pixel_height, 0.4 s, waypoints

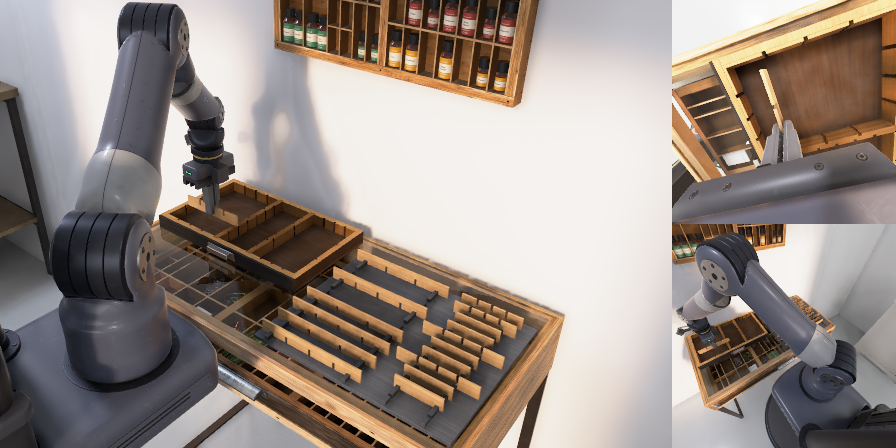R -259 719 1272, 0 100 -1, 60 1 80, 3. Base. Camera 780, 1 51 86, 100 -3 0

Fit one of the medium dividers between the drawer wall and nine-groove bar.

R207205057501501501497 B500500500
